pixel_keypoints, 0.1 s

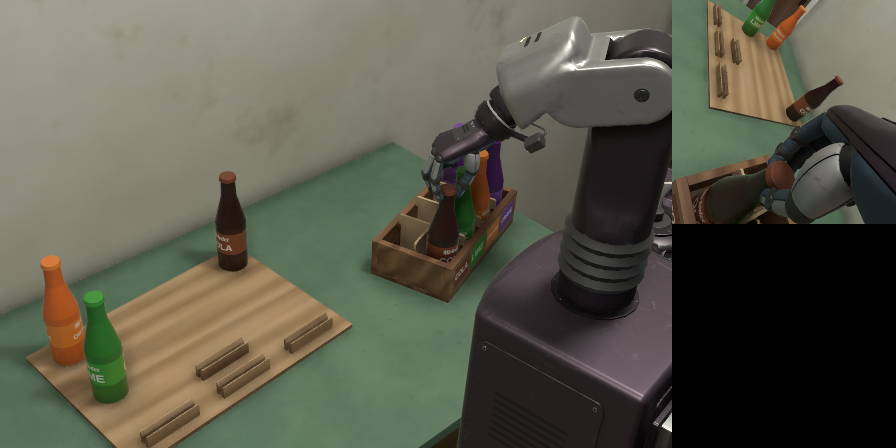R 169 -50 1357, -9 79 61, -99 -1 -13, 15, tips 12 24 104, 20 52 106, 5 52 105, -8 35 47, -18 35 42. Base. Camera 915, 1 -82 -58

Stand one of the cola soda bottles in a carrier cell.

R624349499617450498604449500t503522492i498487496m500491496r500500500l500500500
